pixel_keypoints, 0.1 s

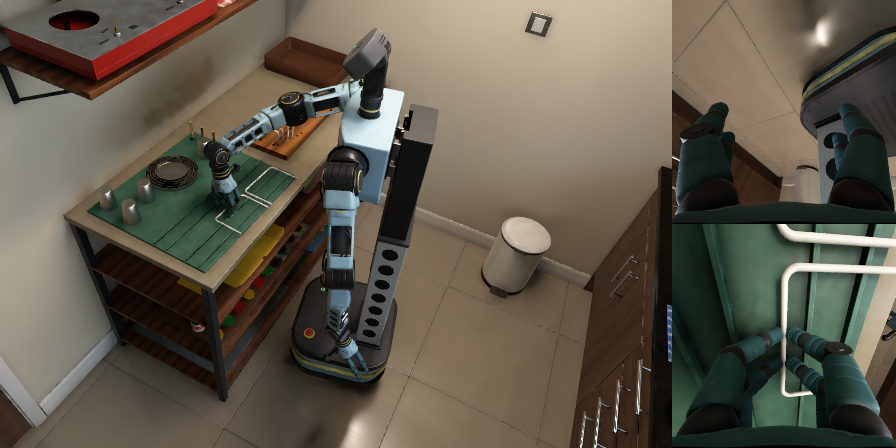R -379 -65 1770, 3 74 67, 88 29 -36, 0, tips 19 -8 131, 19 9 131, -19 8 131, -19 -9 131. L 56 496 1829, 22 69 69, -55 -50 67, 112, tips 19 66 131, 19 -66 131, -19 -66 131, -19 66 131. Base. Camera 2128, 10 -69 -72

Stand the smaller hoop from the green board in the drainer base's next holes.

R386428496391468496394469498t500512494i500482490m500483492r500517492 L507675500504683500525720500 B500500500
